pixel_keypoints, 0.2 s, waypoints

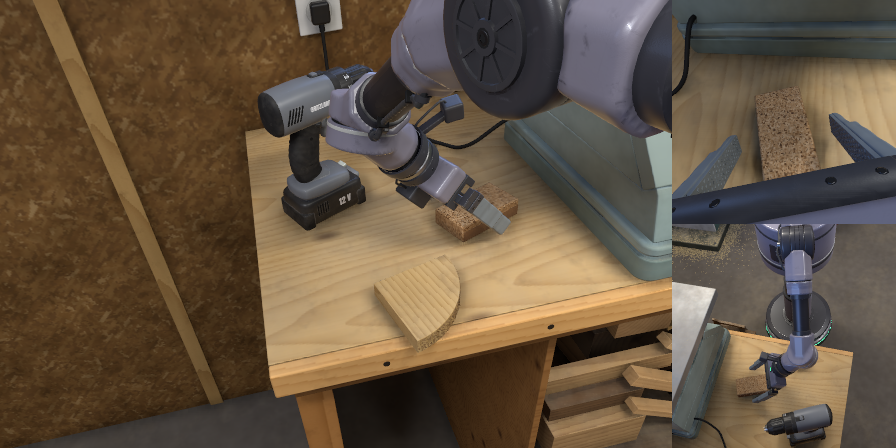R 198 -28 786, 64 34 69, 52 47 -71, 110. Camera 508, -11 -79 -60

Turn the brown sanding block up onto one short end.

R594429512614457493656497531
